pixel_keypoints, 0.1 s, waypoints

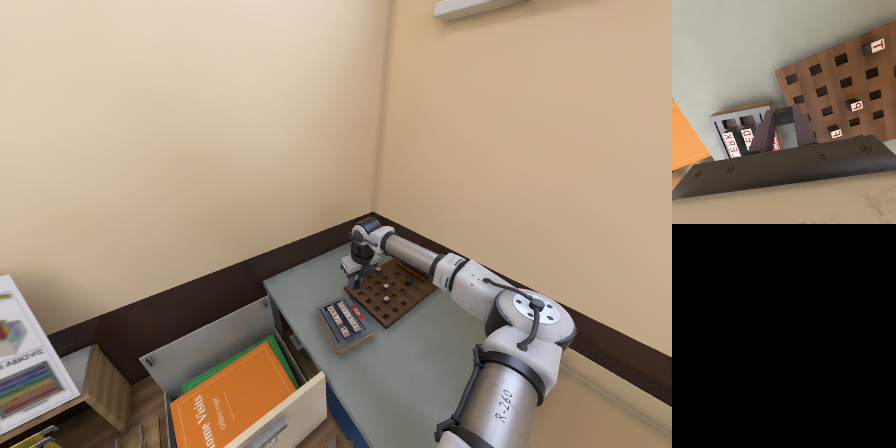R 65 192 749, -9 77 63, 87 -24 42, 25. Base. Camera 1427, 0 -87 -49

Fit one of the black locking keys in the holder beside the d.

R509560461502598470507594457 B500500500
